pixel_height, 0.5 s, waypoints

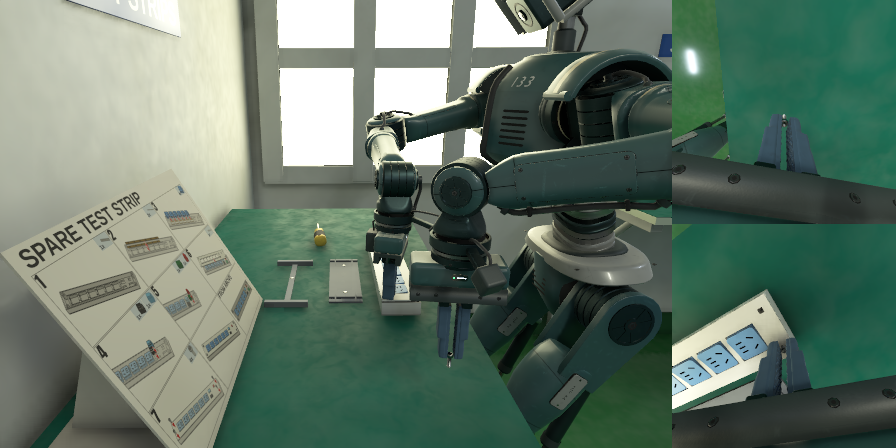R 96 357 734, -3 100 1, -26 0 -97, 7. L 145 315 487, 0 100 1, -99 0 13, 8. Base. Camera 402, 0 30 96, 100 0 0

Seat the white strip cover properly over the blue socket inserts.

R387290044501373499493 L449346087500500500492 B500500500
